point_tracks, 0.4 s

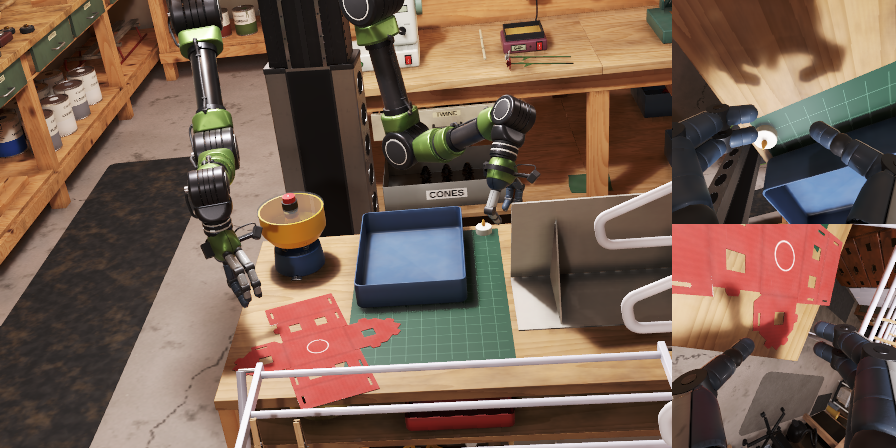R -178 145 1806, 42 90 -14, 30 -28 -91, 60, tips 0 -39 145, 12 38 147, -12 38 147. L 382 -15 2035, 13 87 48, -56 46 -68, 46, tips 0 32 129, 12 -31 131, -12 -31 131. Base. Camera 1078, -13 -87 -48
0: (222.5, 241.7, 1.823)
1: (242.6, 299.1, 1.843)
2: (250.7, 290.8, 1.770)
3: (0.000, -0.039, 0.145)
4: (0.012, 0.038, 0.147)
5: (-0.012, 0.038, 0.147)
10: (500.8, 169.3, 1.978)
11: (496.7, 223.3, 2.013)
12: (509.4, 210.0, 2.058)
13: (0.000, 0.032, 0.129)
14: (0.012, -0.031, 0.131)
15: (-0.012, -0.031, 0.131)
base: (0.000, 0.000, 0.000)

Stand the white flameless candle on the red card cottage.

0: (222.6, 242.0, 1.823)
1: (242.7, 299.4, 1.843)
2: (250.9, 291.2, 1.770)
3: (0.000, -0.039, 0.146)
10: (497.9, 169.8, 1.999)
11: (495.8, 223.6, 2.031)
12: (504.7, 209.7, 2.082)
13: (0.000, 0.033, 0.129)
14: (0.012, -0.032, 0.131)
15: (-0.012, -0.032, 0.131)
